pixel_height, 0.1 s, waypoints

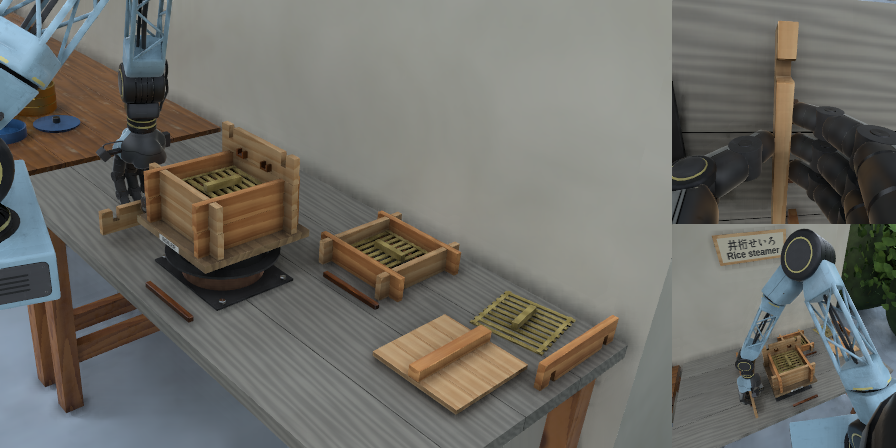R -380 764 1524, -7 99 8, -66 -11 74, 9, tips 0 -19 175, 30 13 178, 0 14 178, -30 14 178. Base. Camera 847, 3 46 89, 100 -6 0

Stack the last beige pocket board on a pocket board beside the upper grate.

R139165163500500500491t500512495i500494498m500494498r500493498 B500500500
